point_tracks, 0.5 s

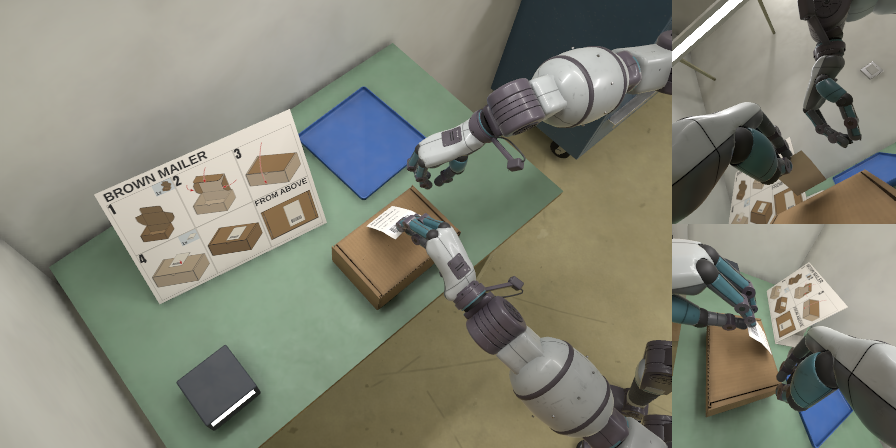R 210 -95 1255, 0 44 90, -100 -1 1, 4, tips 22 47 152, 30 71 154, 6 73 154. L 151 7 1181, -56 -38 74, 32 72 61, 0, tips 22 -49 152, 30 -65 154, 6 -65 154. Base. Camera 1245, -1 -45 -90
0: (442.3, 147.4, 1.147)
1: (438.8, 178.8, 1.255)
2: (427.5, 178.6, 1.255)
3: (0.022, 0.047, 0.152)
4: (0.030, 0.071, 0.154)
5: (0.006, 0.073, 0.154)
10: (451.8, 251.2, 1.092)
11: (411.0, 230.2, 1.187)
12: (408.6, 223.0, 1.175)
13: (0.022, -0.049, 0.152)
14: (0.030, -0.065, 0.154)
15: (0.006, -0.065, 0.154)
base: (0.000, 0.000, 0.000)

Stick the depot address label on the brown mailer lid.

0: (442.7, 147.5, 1.148)
1: (440.8, 178.9, 1.255)
2: (425.8, 178.7, 1.255)
3: (0.021, 0.042, 0.153)
4: (0.030, 0.074, 0.155)
5: (0.006, 0.075, 0.155)
10: (453.0, 253.8, 1.108)
11: (411.4, 234.3, 1.202)
12: (408.8, 227.4, 1.190)
13: (0.024, -0.060, 0.149)
14: (0.029, -0.058, 0.151)
15: (0.007, -0.062, 0.152)
